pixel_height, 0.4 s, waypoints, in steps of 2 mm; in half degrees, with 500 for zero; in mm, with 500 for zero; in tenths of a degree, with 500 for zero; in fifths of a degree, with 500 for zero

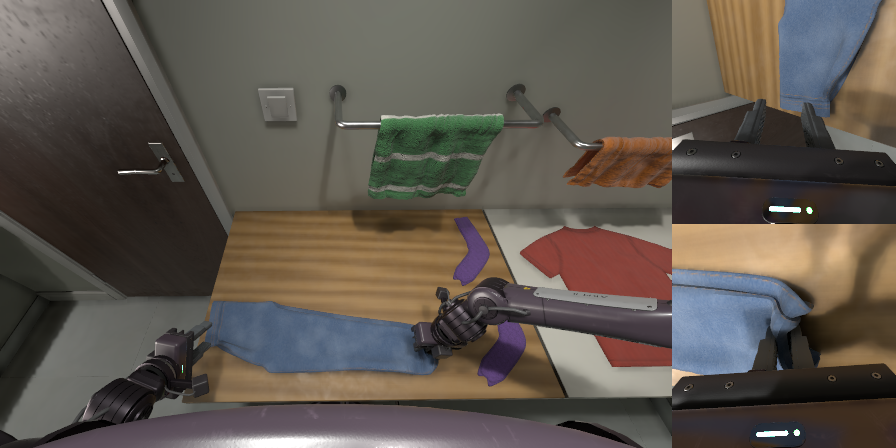R 222 760 187, -17 99 0, 99 17 0, 13. L -294 638 179, 13 71 70, -12 71 -70, 40. Base. Head 0 52. Camera 1556, 0 79 62, 100 0 0

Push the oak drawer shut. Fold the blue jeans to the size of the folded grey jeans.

R420346397500500500496 L204336458499499500500 B499500500 E500500
